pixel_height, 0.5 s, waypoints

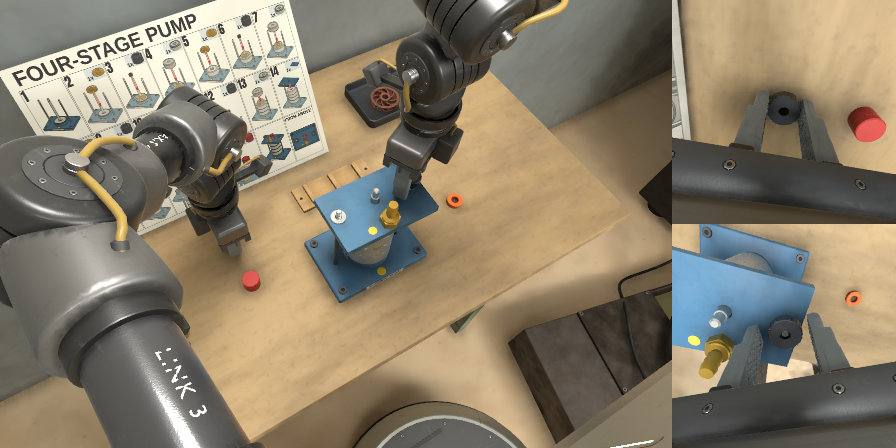R 120 559 392, 0 100 0, 54 0 84, 44. L -155 723 374, 0 100 0, 50 0 -87, 29. Camera 739, 2 87 49, 100 -3 0

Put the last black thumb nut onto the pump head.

R417159217500498500500 L229226065500499500490
